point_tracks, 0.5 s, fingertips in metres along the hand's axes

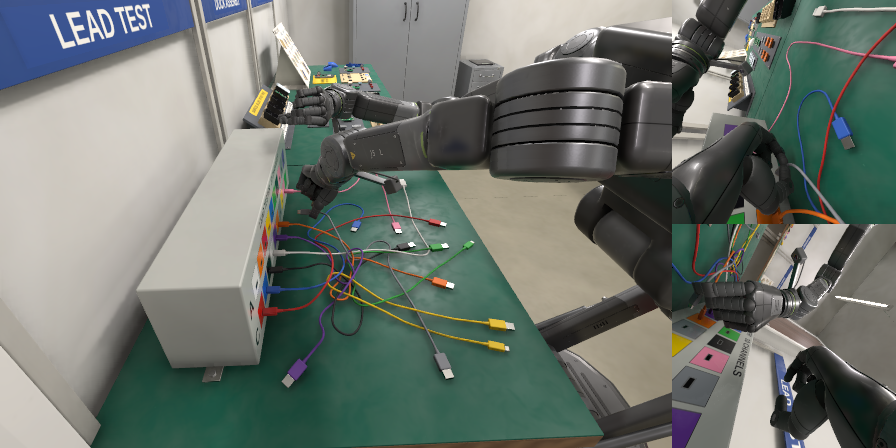R -110 -208 707, -88 26 -39, 46 29 -84, 10, tips 17 29 107, 17 65 108, 6 44 74, -10 40 66, -21 40 60. L -53 -23 746, -45 74 50, 0 56 -83, 0, tips 17 -38 107, 20 -49 108, 6 -45 63, -10 -43 56, -22 -42 51. Base. Camera 431, -2 -83 -56
0: (333.2, 111.7, 0.754)
1: (278.2, 119.5, 0.719)
2: (283.1, 120.1, 0.694)
3 thumb: (0.017, 0.029, 0.107)
4 index: (0.017, 0.065, 0.108)
5 middle: (0.006, 0.044, 0.074)
6 ring: (-0.010, 0.040, 0.066)
7 little: (-0.021, 0.040, 0.060)
10: (335.3, 165.9, 0.686)
11: (309.7, 214.7, 0.738)
12: (310.3, 209.7, 0.754)
13 thumb: (0.017, -0.038, 0.107)
14 index: (0.020, -0.049, 0.108)
15 middle: (0.006, -0.045, 0.063)
16 ring: (-0.010, -0.043, 0.056)
17 little: (-0.022, -0.042, 0.051)
base: (0.000, 0.000, 0.000)

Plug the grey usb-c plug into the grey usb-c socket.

0: (333.2, 111.7, 0.754)
1: (278.2, 119.5, 0.720)
2: (283.1, 120.1, 0.694)
4 index: (0.017, 0.064, 0.108)
5 middle: (0.006, 0.044, 0.075)
6 ring: (-0.010, 0.040, 0.065)
10: (333.9, 167.8, 0.687)
11: (307.8, 216.7, 0.736)
12: (308.0, 211.5, 0.753)
13 thumb: (0.020, -0.053, 0.097)
14 index: (0.023, -0.035, 0.096)
17 little: (-0.021, -0.042, 0.051)
